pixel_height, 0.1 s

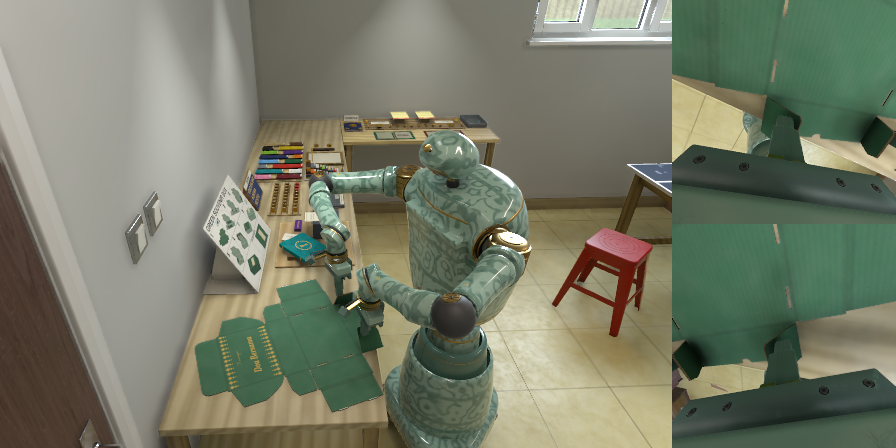R 9 929 1150, 6 99 -12, -38 14 91, 0. L 82 927 972, -5 99 13, -37 -14 92, 0. Base. Camera 990, 0 50 86, 100 0 0

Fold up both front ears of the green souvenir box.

R340298044491500497500 L362331045509500504501 B500500500
